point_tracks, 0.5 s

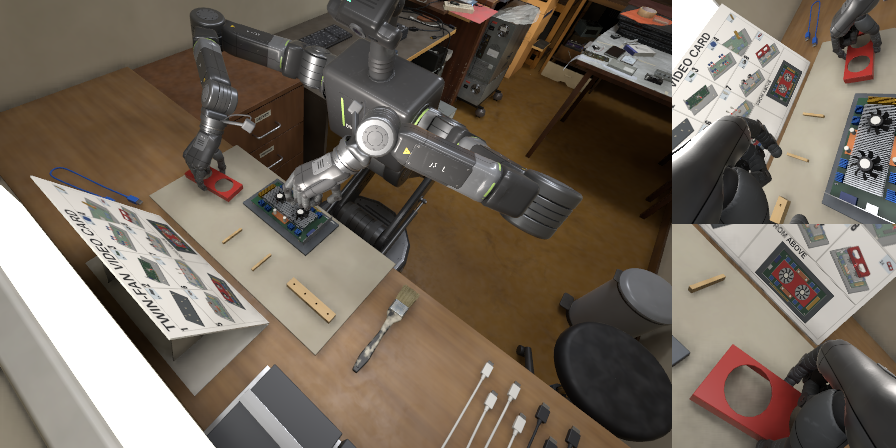R -343 -121 912, -9 58 81, -49 68 -54, 38, tips 15 8 125, 13 77 125, 7 44 70, -10 40 62, -21 40 56. L -51 -50 703, -9 58 81, 99 -5 15, 42, tips 15 -8 118, 15 -86 119, 7 -43 74, -10 -40 66, -21 -39 60. Base. Camera 1531, 9 -58 -81
0: (200.6, 145.8, 0.815)
1: (218.3, 173.1, 0.927)
2: (203.8, 185.7, 0.896)
3: (0.015, 0.008, 0.125)
4: (0.013, 0.077, 0.125)
5: (0.007, 0.044, 0.070)
6: (-0.010, 0.040, 0.062)
7: (-0.021, 0.040, 0.056)
10: (313.3, 158.4, 0.606)
11: (325.7, 199.2, 0.708)
12: (296.8, 200.5, 0.699)
13: (0.015, -0.008, 0.118)
14: (0.015, -0.086, 0.119)
15: (0.007, -0.043, 0.074)
16: (-0.010, -0.040, 0.066)
17: (-0.021, -0.039, 0.060)
base: (0.000, 0.000, 0.000)

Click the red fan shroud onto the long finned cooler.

0: (231.3, 142.0, 0.760)
1: (244.9, 173.5, 0.868)
2: (233.1, 182.9, 0.845)
3: (0.017, 0.043, 0.118)
4: (0.019, 0.042, 0.114)
5: (0.007, 0.044, 0.064)
6: (-0.010, 0.041, 0.057)
7: (-0.021, 0.041, 0.052)
10: (337.2, 189.2, 0.568)
11: (342.5, 220.4, 0.680)
12: (320.4, 237.0, 0.651)
13: (0.015, -0.007, 0.118)
14: (0.015, -0.087, 0.119)
